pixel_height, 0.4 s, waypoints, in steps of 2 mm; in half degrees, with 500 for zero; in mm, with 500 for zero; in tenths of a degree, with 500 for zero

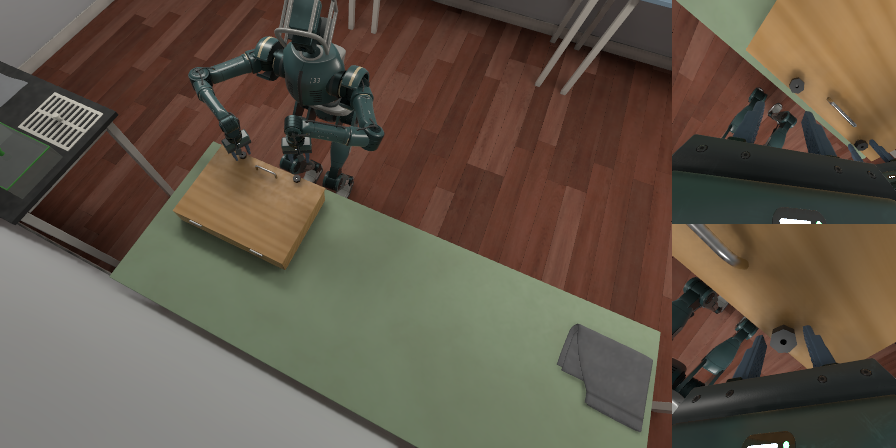R -444 1318 929, 0 100 0, -84 0 -54, 52. L -165 1192 814, 0 100 2, -100 0 -4, 53. Base. Camera 2235, -1 91 40, 100 1 0

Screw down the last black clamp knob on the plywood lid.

R241154459500449500500 B500500500
